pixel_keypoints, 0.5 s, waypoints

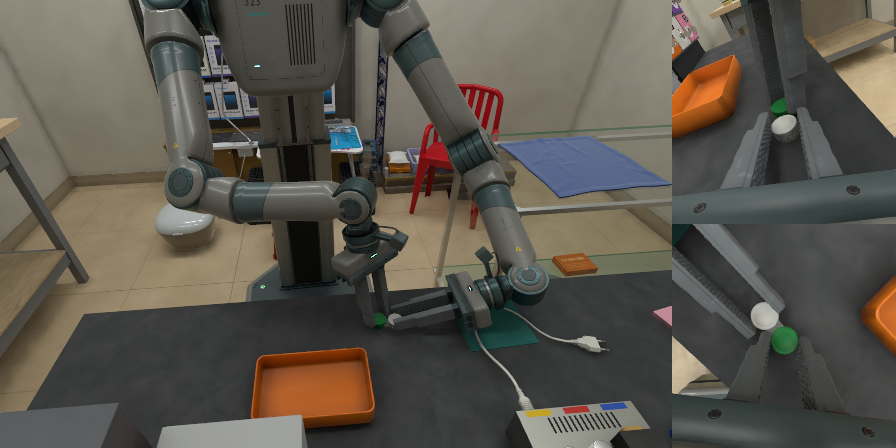R 84 188 759, 19 89 42, -76 40 -52, 30. L 130 192 756, -95 29 15, 1 -42 91, 31. Base. Camera 630, -3 -80 -60

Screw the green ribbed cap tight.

R529562499549621507528647494 L618614500560627494563647506 B499500500
